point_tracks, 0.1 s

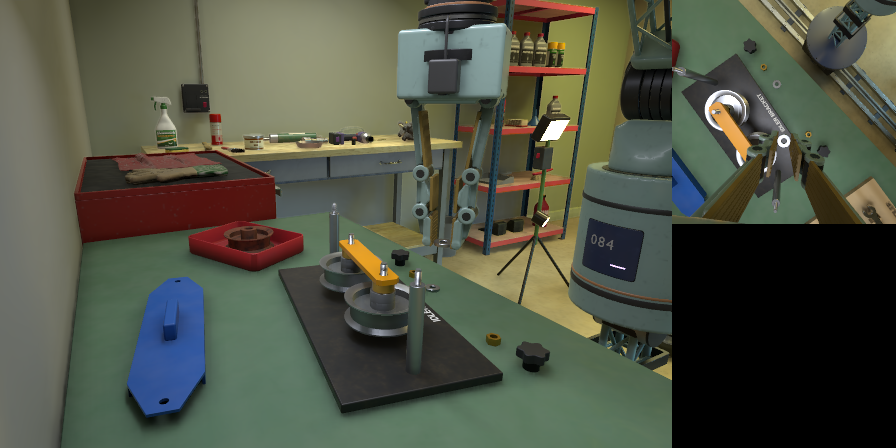R 143 5 589, 1 96 28, 90 11 -41, 23. Camera 314, 0 -96 -28
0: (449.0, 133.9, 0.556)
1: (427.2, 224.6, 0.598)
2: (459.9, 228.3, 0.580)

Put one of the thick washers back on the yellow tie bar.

0: (416.7, 125.8, 0.536)
1: (404.5, 221.0, 0.574)
2: (419.7, 223.2, 0.564)
